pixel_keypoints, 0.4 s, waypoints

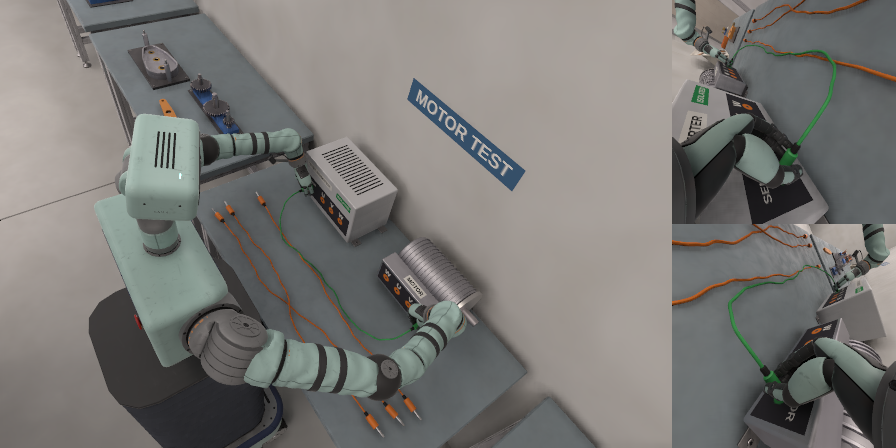R 241 295 1265, 14 60 79, -59 -59 55, 8, tips 18 26 104, 18 47 106, 5 47 105. L -114 -124 1545, -1 40 92, -54 -77 34, 22, tips 13 -22 104, 18 -56 105, 4 -56 105. Base. Camera 1208, 12 -61 -78

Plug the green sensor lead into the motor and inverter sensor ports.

R581619502583650504578642500t498524490i498481492m500493497 L466422501466443499470452502t500496500i500508500m500508500 B500500500
